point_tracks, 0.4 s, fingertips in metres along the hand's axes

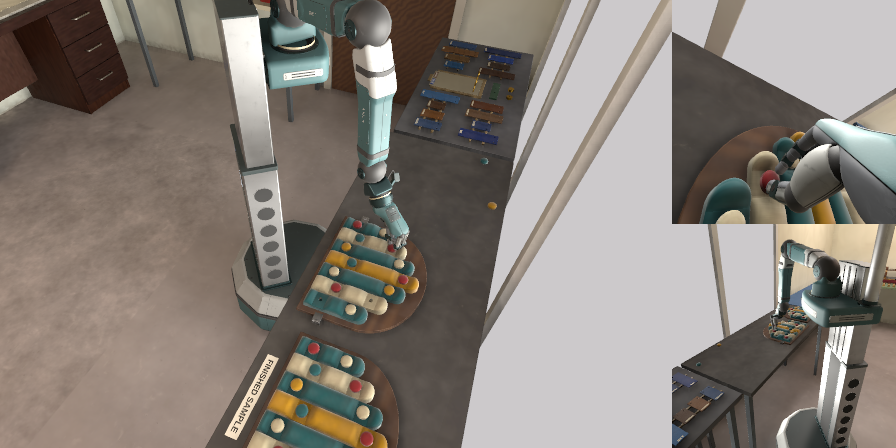R 165 57 1222, -2 67 74, 55 63 -55, 3, tips 16 34 123, 16 59 124, 7 43 68. Base. Camera 997, 2 -67 -74
0: (397.7, 214.5, 1.133)
1: (389.7, 240.4, 1.229)
2: (394.6, 245.5, 1.216)
3 thumb: (0.016, 0.034, 0.123)
4 index: (0.016, 0.059, 0.124)
5 middle: (0.007, 0.043, 0.068)
base: (0.000, 0.000, 0.000)

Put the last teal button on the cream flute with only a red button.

0: (412.3, 196.4, 1.144)
1: (400.5, 221.7, 1.244)
2: (411.1, 230.3, 1.222)
3 thumb: (0.015, 0.021, 0.125)
4 index: (0.015, 0.072, 0.126)
5 middle: (0.007, 0.044, 0.073)
